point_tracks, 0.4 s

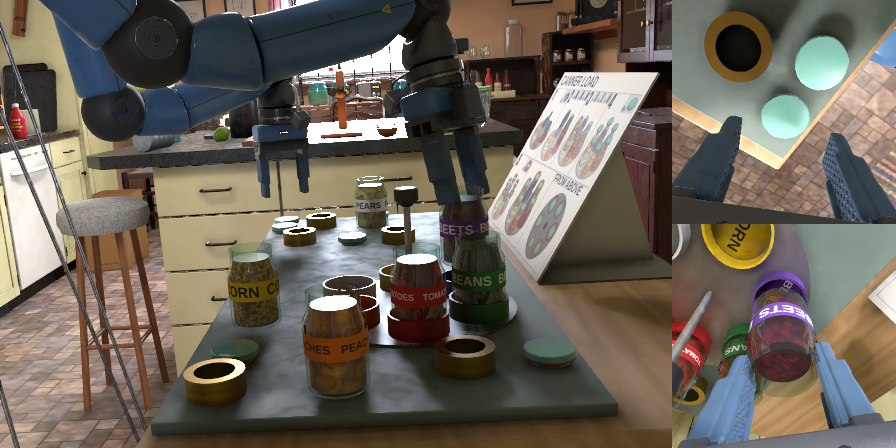R 152 -41 857, 24 97 2, 72 -19 66, 48. L -97 -68 1358, 7 98 20, -93 14 -34, 65. Base. Camera 290, -7 -98 -20
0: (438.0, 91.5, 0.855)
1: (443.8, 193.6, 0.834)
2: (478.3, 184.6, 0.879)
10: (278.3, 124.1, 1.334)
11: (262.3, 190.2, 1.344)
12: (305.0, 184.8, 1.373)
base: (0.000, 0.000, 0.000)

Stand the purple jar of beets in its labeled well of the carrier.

0: (438.8, 103.8, 0.857)
1: (446.8, 205.2, 0.839)
2: (477.0, 196.8, 0.879)
10: (278.7, 134.6, 1.338)
11: (262.2, 200.2, 1.348)
12: (304.7, 194.9, 1.377)
